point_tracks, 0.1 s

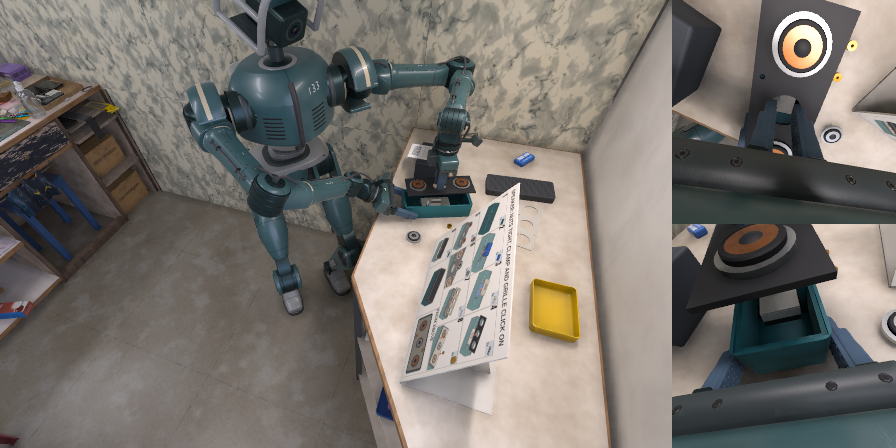R 233 -58 1132, 91 28 30, 0 74 -67, 80. L 302 -118 1065, 5 67 74, 0 74 -67, 18. Base. Camera 830, -6 -67 -74
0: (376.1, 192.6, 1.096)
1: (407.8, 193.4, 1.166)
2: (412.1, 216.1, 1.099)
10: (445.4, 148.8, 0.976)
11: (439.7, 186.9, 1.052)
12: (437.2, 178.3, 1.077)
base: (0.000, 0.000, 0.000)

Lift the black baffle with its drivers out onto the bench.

0: (376.2, 193.1, 1.096)
1: (408.2, 194.8, 1.162)
2: (412.1, 215.3, 1.102)
10: (453.3, 135.2, 0.938)
11: (448.3, 175.8, 1.013)
12: (442.0, 166.8, 1.040)
